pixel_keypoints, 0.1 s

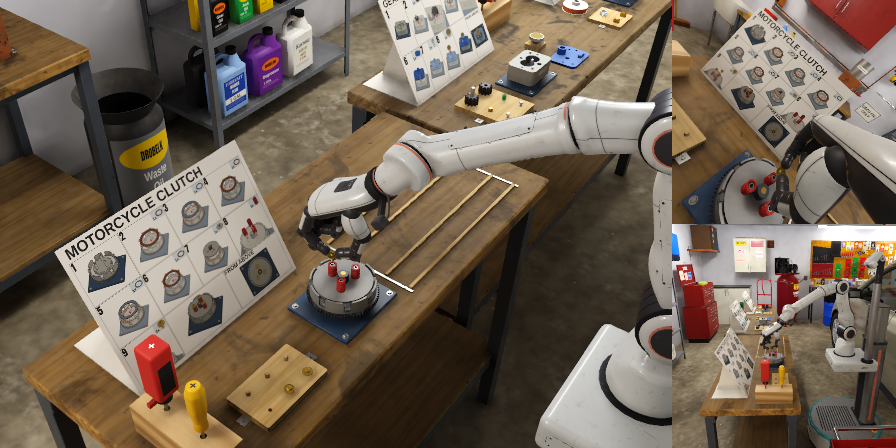R -7 59 1474, -3 74 67, -92 -28 27, 1, tips 24 49 155, 26 80 157, 9 62 93, -14 59 84, -30 58 76. Base. Camera 1108, 0 -76 -65

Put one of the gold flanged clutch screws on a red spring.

R497477503499549502492546501t500504499i500496499m500500500r500500500l501499501 B500500500
